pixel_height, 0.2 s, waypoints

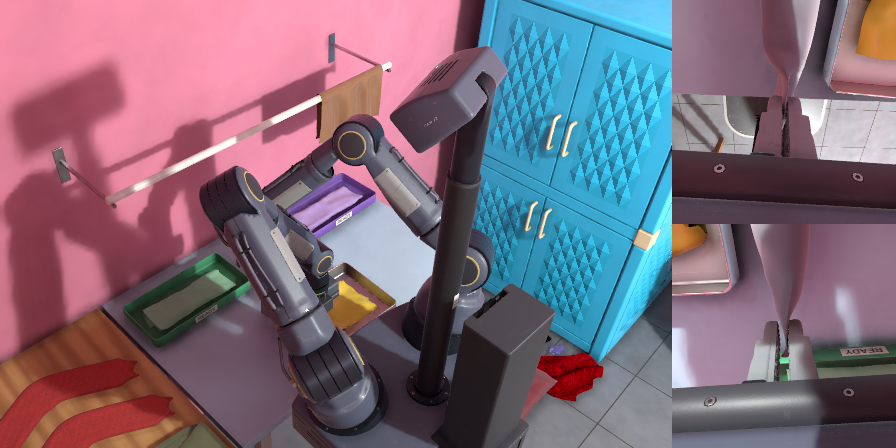R -162 1205 1198, 3 100 3, -72 4 -69, 7. L -27 1204 1056, 2 100 2, 72 -3 69, 3. Base. Camera 1351, 1 65 76, 100 -2 0

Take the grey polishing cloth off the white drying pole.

R258286133497501503499 L309330133497501502503 B500500500
